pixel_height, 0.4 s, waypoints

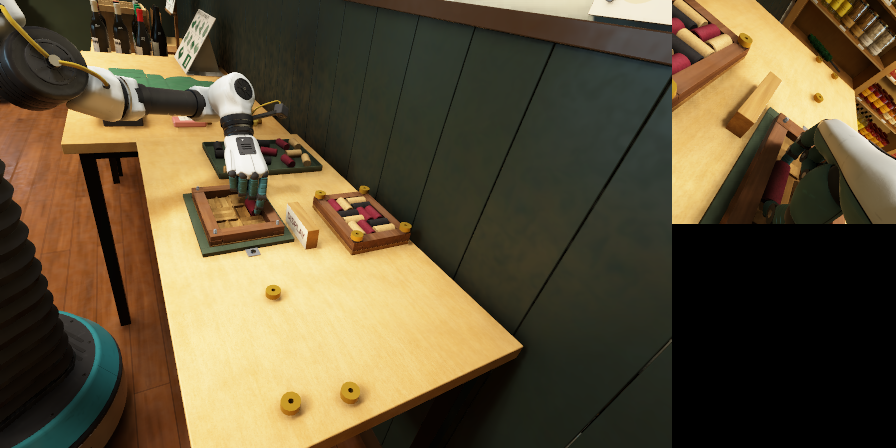R -117 395 670, 1 100 -2, 47 -3 -88, 27, tips 14 18 124, 15 75 125, 6 45 63, -10 42 56, -22 41 51. Base. Camera 430, 8 53 84, 99 -15 0

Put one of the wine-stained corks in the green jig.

R252201034500500500499t500499500i500501500m500500500r500500500l501499501 B500500500
